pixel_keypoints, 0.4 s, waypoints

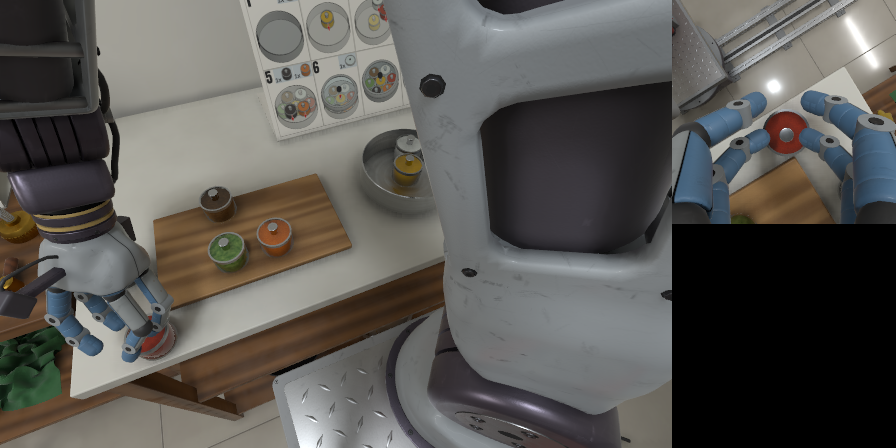R -255 133 381, -7 87 49, -99 -12 8, 27, tips 18 -21 147, 18 22 146, -18 21 146, -18 -21 146. Camera 472, 0 -57 -82

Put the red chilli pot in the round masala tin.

R266553550310673543278665542t500502500i500498500m500498501r500501500
